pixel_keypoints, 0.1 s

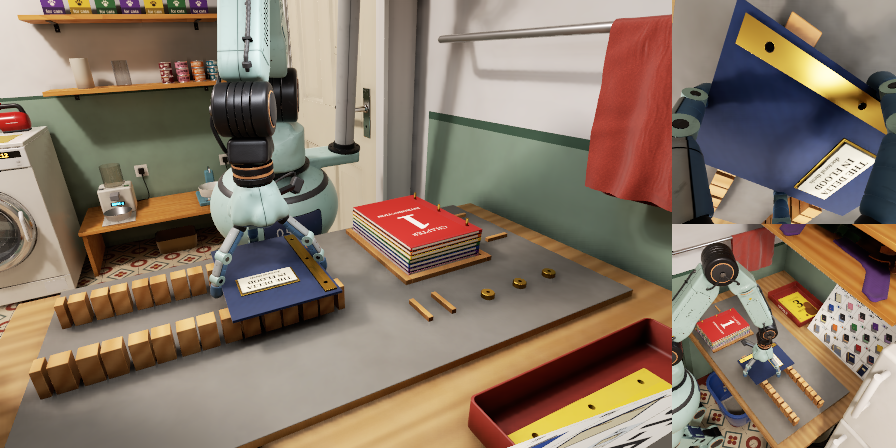R -116 70 646, 3 90 44, 40 39 -83, 142, tips 0 -78 146, 82 42 139, -82 41 139. Base. Camera 363, -4 -92 -40

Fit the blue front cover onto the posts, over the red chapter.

R419448492417520492442590490t500518503i456483511m545483511 B500500500
